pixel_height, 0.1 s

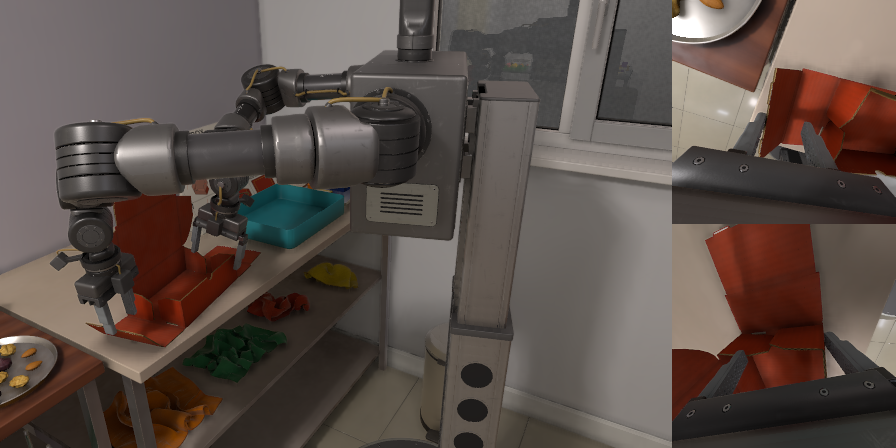R -303 588 1153, -26 97 3, 92 25 -31, 108. L -429 578 866, 3 99 11, 33 -12 94, 50. Base. Camera 649, 0 40 92, 100 1 0

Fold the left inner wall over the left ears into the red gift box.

R213259047499500498498 L115318074501500499460 B500500500
